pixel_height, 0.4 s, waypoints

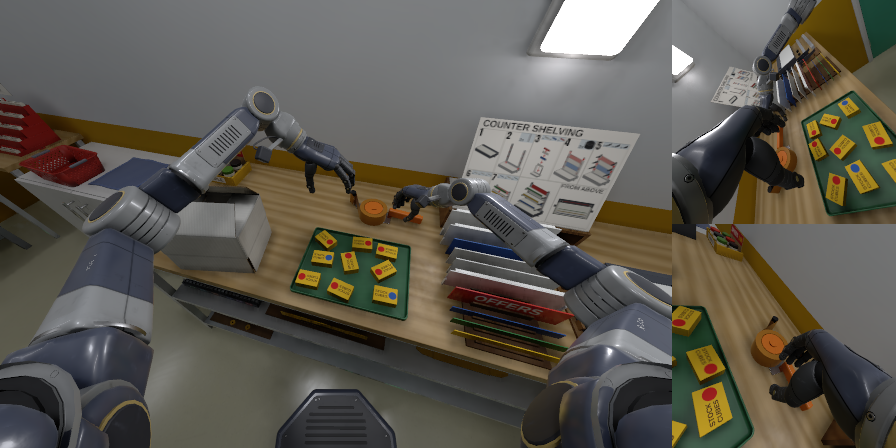R 218 526 533, -20 98 9, -40 -17 90, 42, tips 15 19 124, 21 75 125, 4 76 125, -12 78 122, -28 80 109. L -16 371 464, 16 99 6, -98 15 14, 83, tips 15 2 125, 21 -96 125, 4 -96 125, -12 -96 121, -27 -97 106. Base. Head 0 47. Camera 664, 0 74 67, 100 0 0

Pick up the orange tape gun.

R401202092490551515503t500498500i500502500m500501500r500500500l500500500 L329187294500500500499t500500500i500500500m500500500r500500500l500500501 B500500500
